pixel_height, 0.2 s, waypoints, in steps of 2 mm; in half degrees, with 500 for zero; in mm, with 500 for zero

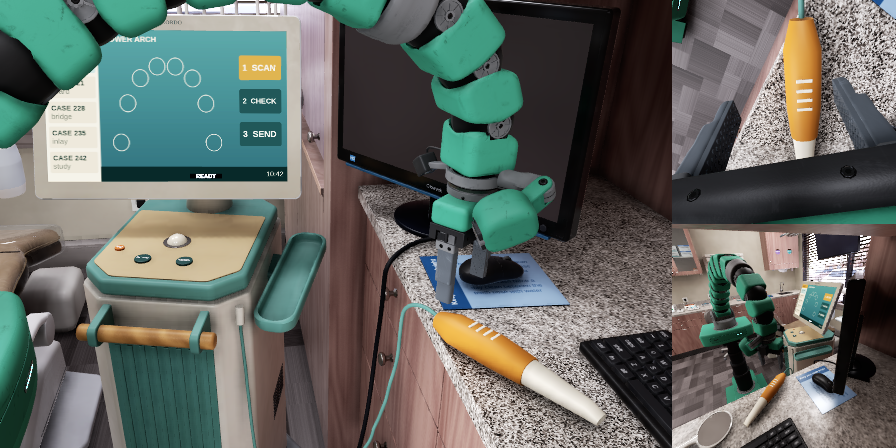R 168 403 693, -1 100 0, 65 0 76, 76. Camera 1360, 1 43 90, 100 -1 0

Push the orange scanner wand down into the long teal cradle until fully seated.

R486291473500511499500
